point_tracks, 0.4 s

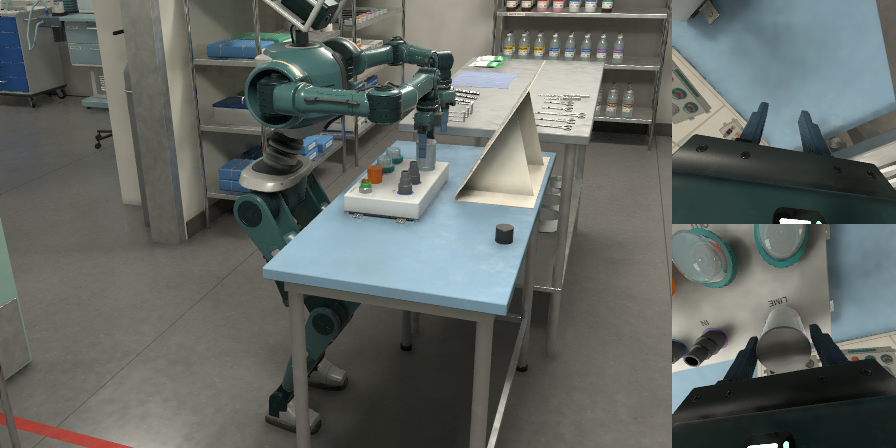R 264 -216 2102, 3 92 39, 38 -37 85, 69. L 337 -320 2335, 3 93 38, -39 -34 86, 43. Base. Camera 728, -3 -92 -38
0: (426.3, 108.7, 2.055)
1: (421.2, 153.4, 2.064)
2: (429.5, 144.9, 2.140)
10: (439.7, 87.9, 2.290)
11: (433.7, 122.6, 2.362)
12: (443.6, 126.9, 2.308)
base: (0.000, 0.000, 0.000)

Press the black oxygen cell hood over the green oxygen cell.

0: (429.4, 88.0, 2.020)
1: (422.0, 133.3, 2.030)
2: (433.2, 125.8, 2.103)
